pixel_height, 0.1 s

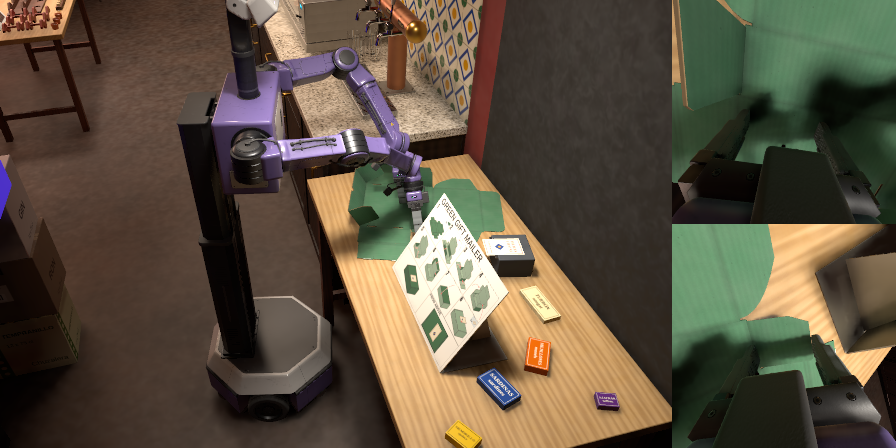R 244 1241 1527, 13 85 -51, -12 -49 -86, 76. L 214 1262 1760, 15 99 -2, -12 0 -99, 93. Base. Camera 1279, -2 62 78, 100 3 0

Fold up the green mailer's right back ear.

R418225041504499499497 L402193004500500501501 B500500500
